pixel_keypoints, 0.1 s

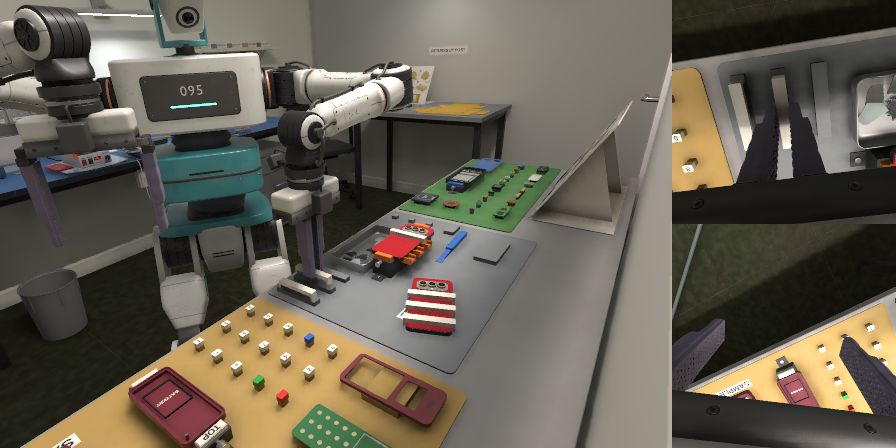R -330 7 588, 5 91 40, 96 -16 25, 128. L -44 83 756, 5 91 41, 61 -35 71, 12. Camera 417, -5 -91 -40

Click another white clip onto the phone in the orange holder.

R253385500 L474455488482541484476548495
